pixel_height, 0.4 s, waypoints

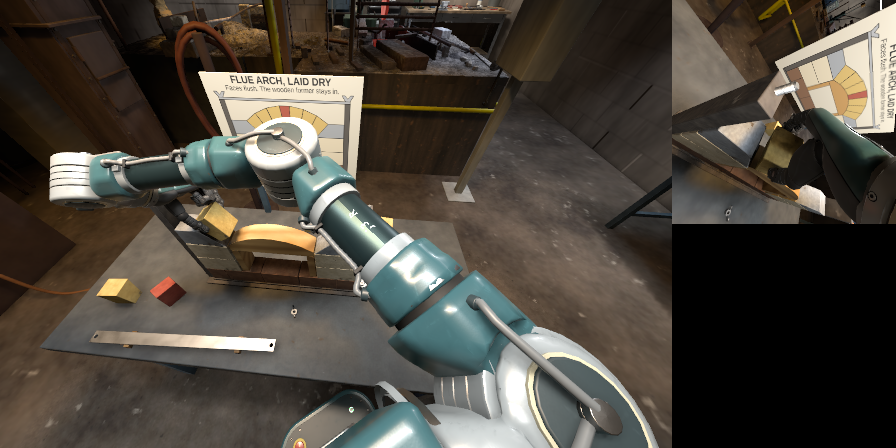R -305 398 375, 43 90 -4, 10 -1 100, 51, tips 15 13 125, 24 78 125, 6 78 125, -10 42 56, -22 42 51. Base. Camera 682, 0 75 66, 100 0 0

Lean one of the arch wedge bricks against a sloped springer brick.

R211218276499500499485t503541489i498480496m499479494r500500500l500500501 B500500500
